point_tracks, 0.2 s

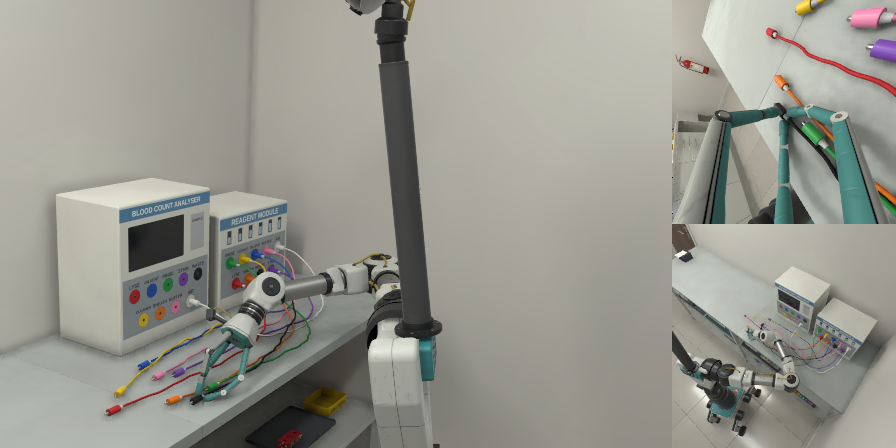R -293 373 1590, -43 73 -53, 27 66 70, 12, tips 0 -14 199, 11 6 199, -10 6 199. Base. Camera 1660, 6 -97 -23
0: (229.1, 347.9, 1.653)
1: (198.5, 389.3, 1.579)
2: (204.3, 396.6, 1.602)
3: (0.000, -0.014, 0.199)
4: (0.011, 0.006, 0.199)
5: (-0.010, 0.006, 0.199)
base: (0.000, 0.000, 0.000)

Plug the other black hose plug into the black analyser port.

0: (229.7, 348.0, 1.654)
1: (198.5, 388.7, 1.578)
2: (205.5, 397.4, 1.605)
3: (0.000, -0.015, 0.199)
4: (0.014, 0.008, 0.200)
5: (-0.014, 0.008, 0.200)
